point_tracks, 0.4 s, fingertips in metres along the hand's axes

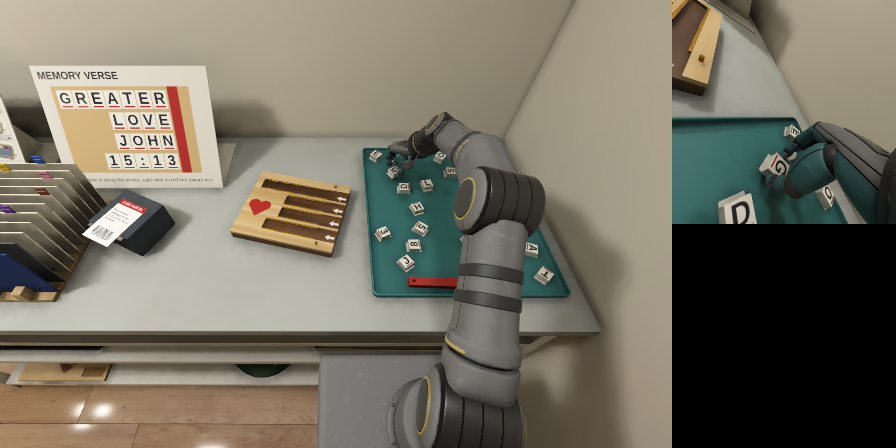R 163 -148 867, 0 61 79, -52 -68 52, 11, tips 13 24 104, 13 58 106, 5 37 61. Base. Head 0 53. Camera 633, 0 -61 -80
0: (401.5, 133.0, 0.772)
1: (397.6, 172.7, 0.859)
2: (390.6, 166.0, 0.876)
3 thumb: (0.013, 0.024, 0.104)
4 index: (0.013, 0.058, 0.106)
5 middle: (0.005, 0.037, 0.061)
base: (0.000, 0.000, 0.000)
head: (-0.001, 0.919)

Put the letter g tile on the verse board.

0: (386.0, 126.6, 0.723)
1: (381.8, 169.0, 0.811)
2: (375.7, 165.4, 0.820)
3 thumb: (0.014, 0.036, 0.101)
4 index: (0.015, 0.046, 0.103)
5 middle: (0.005, 0.037, 0.057)
